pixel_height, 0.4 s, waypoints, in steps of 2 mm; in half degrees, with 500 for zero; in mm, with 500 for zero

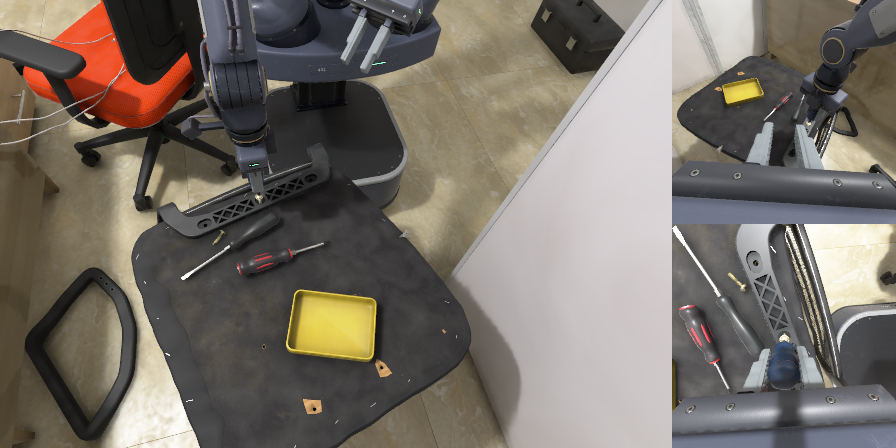R -119 639 479, 0 100 -1, -26 1 97, 30. L 59 438 576, -44 57 -69, -85 0 53, 26. Camera 1275, 5 86 51, 100 -6 0

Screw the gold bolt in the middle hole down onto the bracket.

R255177317500607499470 L356059418500500500500
